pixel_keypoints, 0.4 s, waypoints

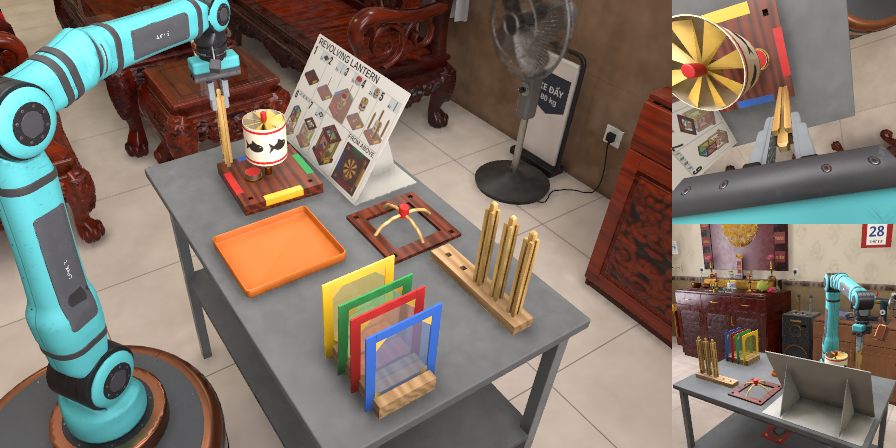R -283 -293 1487, 1 78 62, -89 29 -35, 20. Base. Camera 918, -1 -78 -63

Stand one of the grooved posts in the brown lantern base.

R378256505390323504379327506 B501500500
